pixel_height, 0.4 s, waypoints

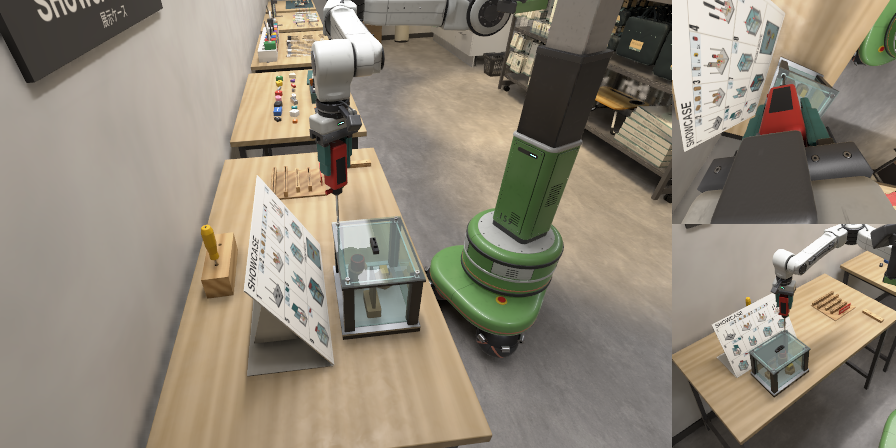R -18 418 780, 0 100 1, 79 0 62, 46. Base. Camera 768, -2 60 80, 100 4 0

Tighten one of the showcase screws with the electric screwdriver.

R335168340500501500490 B500500500
